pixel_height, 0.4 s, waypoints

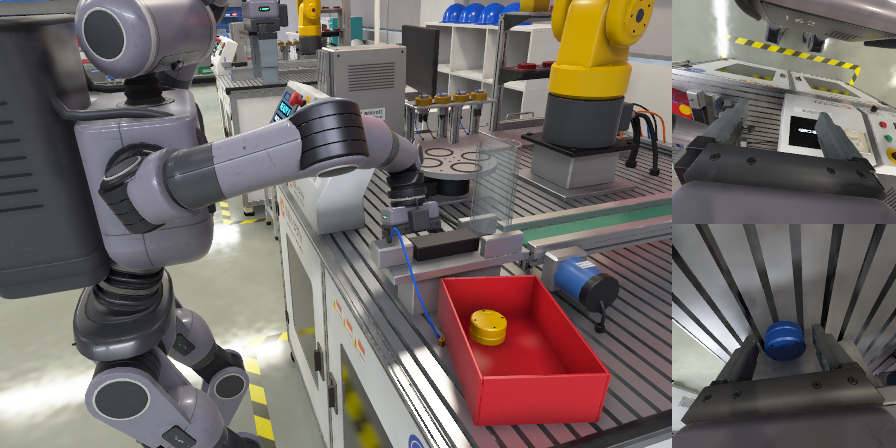R 134 449 756, 11 94 -33, 95 0 31, 76. L -132 114 904, 0 100 0, -29 0 96, 94. Camera 468, -1 42 91, 100 3 0

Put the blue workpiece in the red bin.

R416270019500500500465 L265073354
